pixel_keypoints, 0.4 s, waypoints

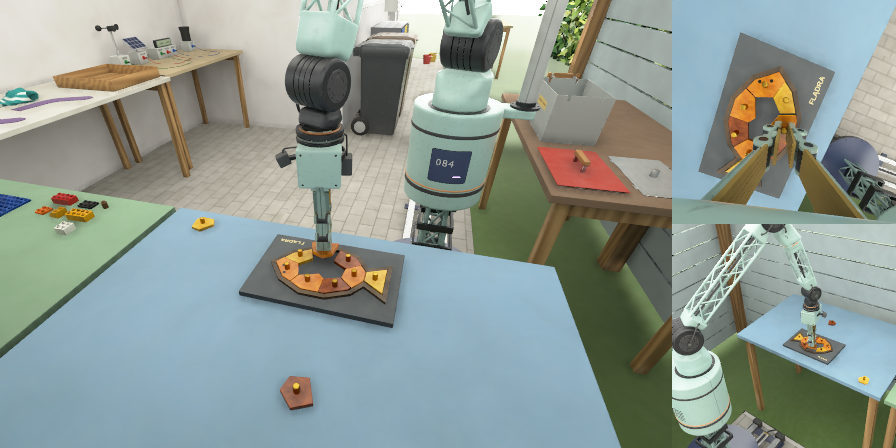R -28 34 773, 1 81 58, 3 -58 81, 11. Base. Camera 546, -1 -82 -58

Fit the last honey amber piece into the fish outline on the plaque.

R485455503487527506487518499 B500500500
